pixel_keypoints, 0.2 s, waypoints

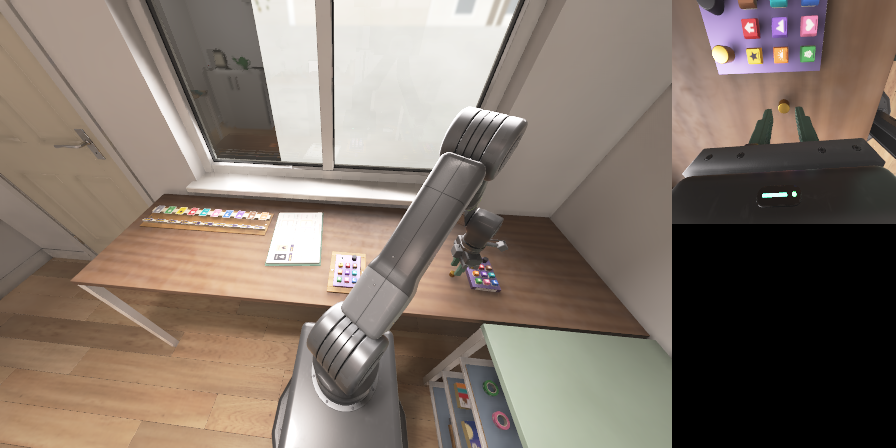R 442 162 822, 0 71 70, -9 70 -71, 32. Base. Camera 739, 0 -72 -70

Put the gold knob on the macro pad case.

R632534503 B500500500
